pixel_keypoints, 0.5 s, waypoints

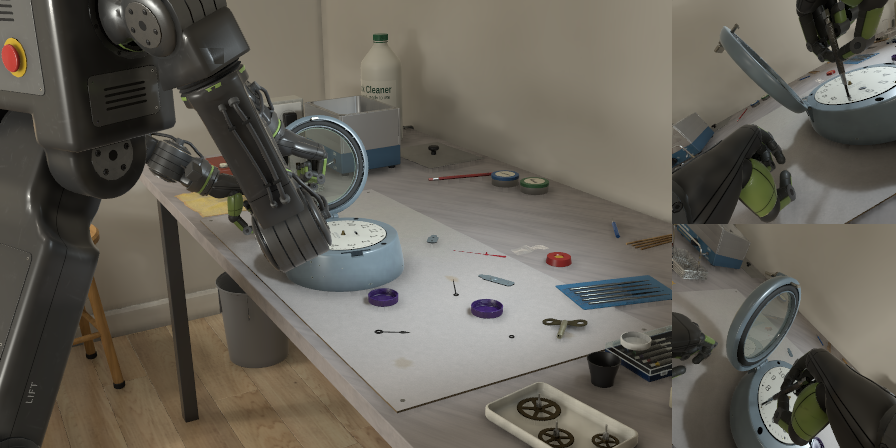R -54 -46 1440, 14 92 37, 80 -32 51, 0, tips 17 35 107, 19 52 108, 7 45 63, -10 43 56, -22 41 51. L -130 13 1587, 40 89 22, -86 45 -23, 3, tips 17 -34 107, 18 -60 107, 6 -43 74, -10 -40 66, -21 -39 59. Base. Camera 554, -4 -94 -33

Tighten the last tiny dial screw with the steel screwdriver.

R463357495468460497467453503t502513493i503487491r500500500l501500501 L404424499424514499438504500t500500500i500500500m500500499r500500500l500500500 B500500500
